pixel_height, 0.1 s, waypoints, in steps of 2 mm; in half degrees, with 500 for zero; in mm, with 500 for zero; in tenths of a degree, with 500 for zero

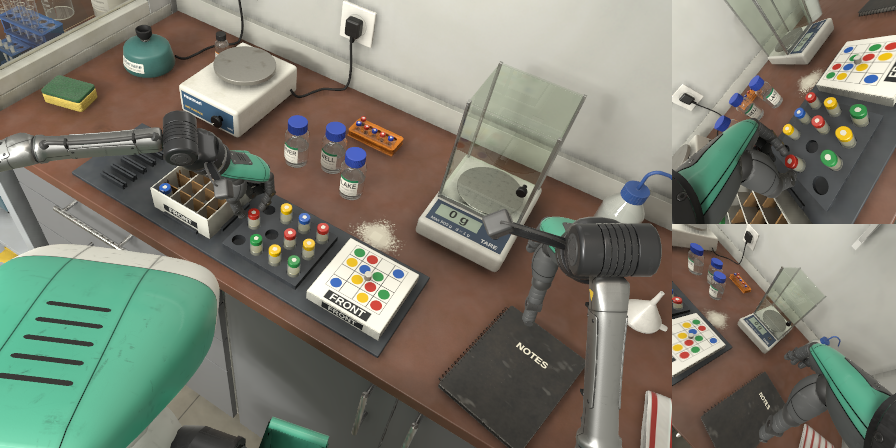R 307 586 429, 1 100 0, 30 0 95, 96, tips 15 -12 123, 21 106 124, 4 106 125, -13 107 122, -28 104 102. L -88 765 686, 0 100 0, -84 0 -55, 12, tips 15 -28 124, 15 -66 126, 6 -43 74, -10 -40 66, -21 -39 60. Base. Camera 1724, 6 76 65, 100 -8 0

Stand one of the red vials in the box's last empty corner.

R532278569500500501500 L251208480500500500495t500496500i500506500m500500500r500500500l500500500 B500500500
